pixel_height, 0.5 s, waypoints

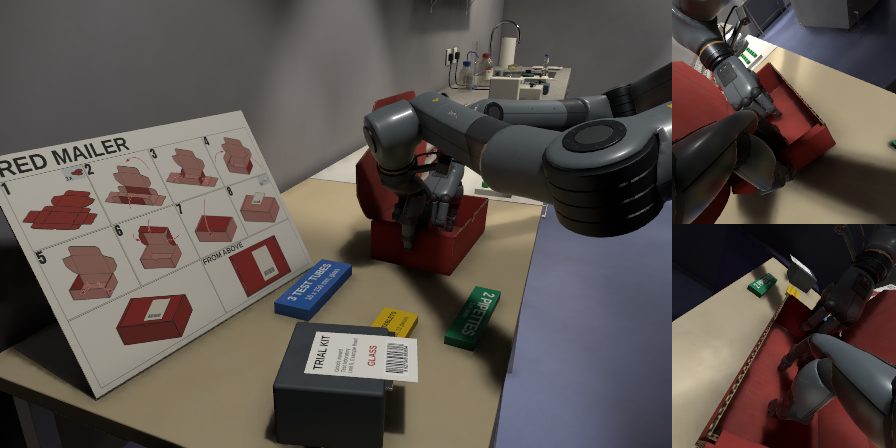R 210 385 956, 0 100 0, -58 0 -82, 25, tips 16 18 124, 26 75 125, 6 44 75, -13 40 67. L 131 358 836, -8 99 -13, -48 -15 -86, 9, tips 17 -33 122, 25 -59 123, 6 -59 121, -13 -42 59. Base. Camera 404, 0 36 93, 100 1 0

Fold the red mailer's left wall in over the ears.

R442235006500500499484t501505500i500497500m500500500r500500500 L410246037500501499491t503474490i499509497m500506498r500500499 B500500500
